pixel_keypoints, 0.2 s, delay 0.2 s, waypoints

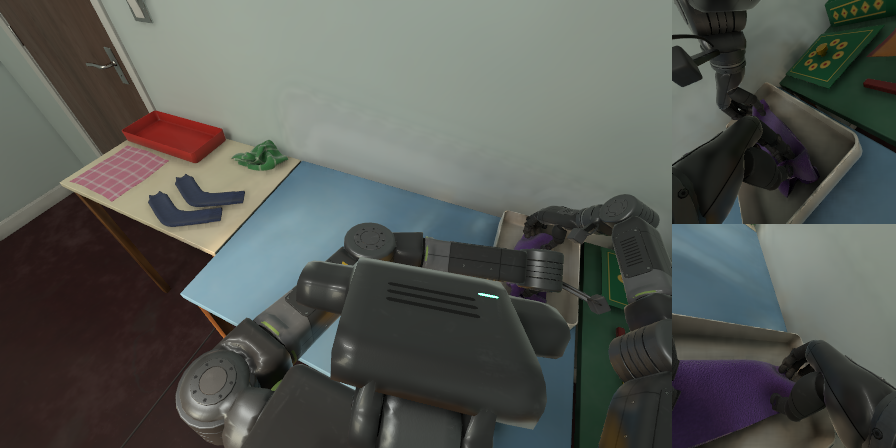R 536 44 852, 4 64 77, -43 -68 59, 32, tips 15 24 124, 21 72 125, 4 72 125, -12 67 122, -28 69 109. L 461 155 756, 8 65 76, -69 58 -42, 4, tips 11 -33 125, 23 -50 125, 4 -54 127, -13 -49 123, -27 -49 109. Base. Camera 725, -5 -67 -74

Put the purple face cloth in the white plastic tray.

R727469477712529477694504483t500500500i500500500m500500500r500501500l500500500 L715554499692600501694593497t506473490i497512495m500509495r500502499l500500500 B500500500
